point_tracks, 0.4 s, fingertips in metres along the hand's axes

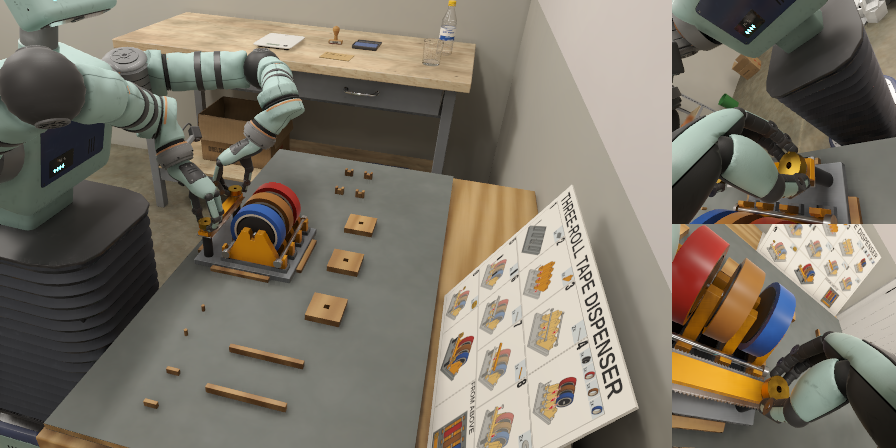R -239 -5 951, -5 84 54, 76 38 -52, 22, tips 13 22 104, 21 56 106, 6 57 106. L -207 -73 1059, -4 84 54, 94 -16 31, 22, tips 14 -22 104, 21 -55 106, 5 -56 105. Base. Camera 621, 5 -84 -54
0: (199.1, 161.2, 0.886)
1: (198.0, 215.8, 0.962)
2: (212.4, 224.4, 0.940)
3 thumb: (0.013, 0.022, 0.104)
4 index: (0.021, 0.056, 0.106)
5 middle: (0.006, 0.057, 0.106)
10: (230.0, 133.0, 0.994)
11: (244.2, 186.2, 1.066)
12: (223.9, 189.0, 1.053)
13 thumb: (0.014, -0.022, 0.104)
14 index: (0.021, -0.055, 0.106)
15 middle: (0.005, -0.056, 0.105)
base: (0.000, 0.000, 0.000)

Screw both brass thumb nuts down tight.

0: (199.4, 161.4, 0.886)
1: (191.4, 220.4, 0.949)
2: (218.9, 220.0, 0.955)
3 thumb: (0.012, 0.019, 0.104)
4 index: (0.020, 0.059, 0.106)
5 middle: (0.006, 0.061, 0.106)
10: (230.3, 133.8, 0.992)
11: (240.3, 183.2, 1.077)
12: (227.5, 193.6, 1.039)
13 thumb: (0.014, -0.018, 0.105)
14 index: (0.021, -0.060, 0.105)
15 middle: (0.005, -0.060, 0.105)
